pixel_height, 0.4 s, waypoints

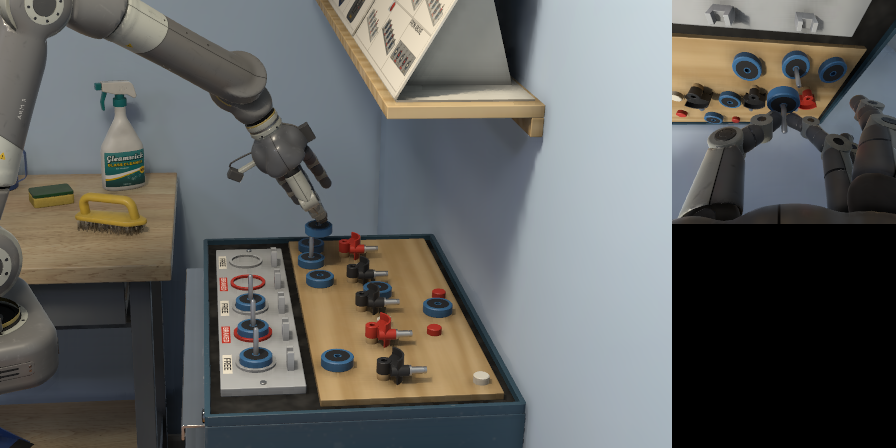R -20 666 1851, 49 86 14, -16 -8 98, 3, tips 0 -14 175, 30 94 176, 0 12 177, -30 95 176. Base. Camera 799, 1 35 94, 100 -2 0

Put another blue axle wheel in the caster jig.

R270224117499500501497t500506498i500500500m500492497r500500500 B500500500
